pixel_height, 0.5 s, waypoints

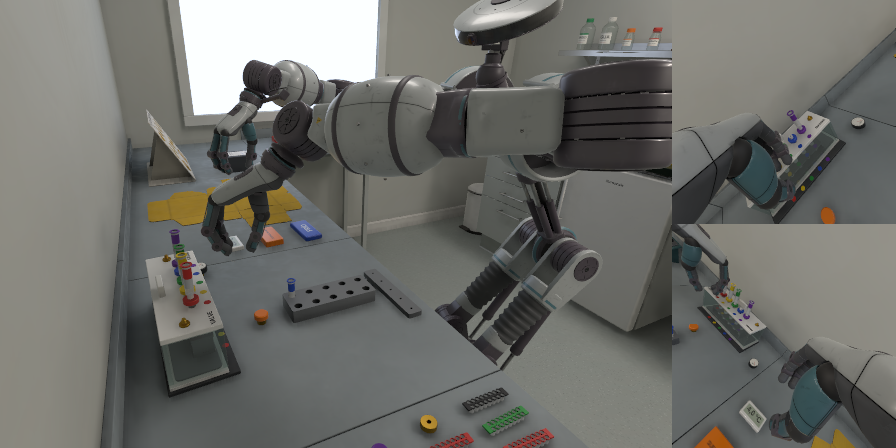R -272 299 1092, 0 100 0, -72 0 -70, 52, tips 21 22 153, 33 94 154, 9 95 154. L -186 348 701, -6 100 -1, 99 6 16, 24, tips 21 -36 154, 34 -81 155, 9 -81 155. Base. Camera 544, 0 40 92, 100 -1 0

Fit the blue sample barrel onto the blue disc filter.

R237164245500500500499t500500500i500500500m500499500 L291267102500500499499t500500500i500499500m500500500 B500500500
